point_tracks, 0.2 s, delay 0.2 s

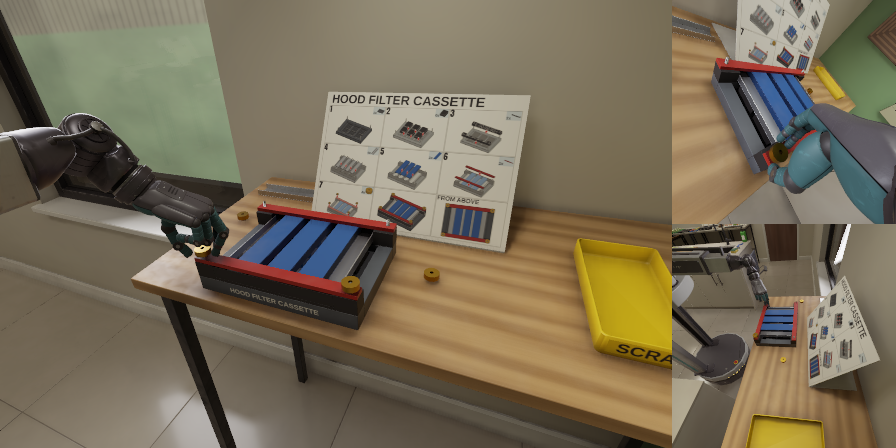R -232 42 633, 6 85 52, 99 -12 8, 33, tips 15 24 122, 24 72 123, 6 71 123, -8 31 78, -18 32 70. Base. Camera 425, -6 -86 -50
0: (181.4, 184.1, 0.571)
1: (185.0, 249.1, 0.631)
2: (216.2, 245.3, 0.635)
3: (0.015, 0.024, 0.122)
4: (0.024, 0.072, 0.123)
5: (0.006, 0.071, 0.123)
6: (-0.008, 0.031, 0.078)
7: (-0.018, 0.032, 0.070)
base: (0.000, 0.000, 0.000)

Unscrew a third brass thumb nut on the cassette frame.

0: (181.3, 183.9, 0.572)
1: (194.2, 242.8, 0.647)
2: (207.9, 251.3, 0.621)
3: (0.015, 0.029, 0.122)
4: (0.024, 0.067, 0.123)
5: (0.006, 0.066, 0.123)
6: (-0.008, 0.031, 0.077)
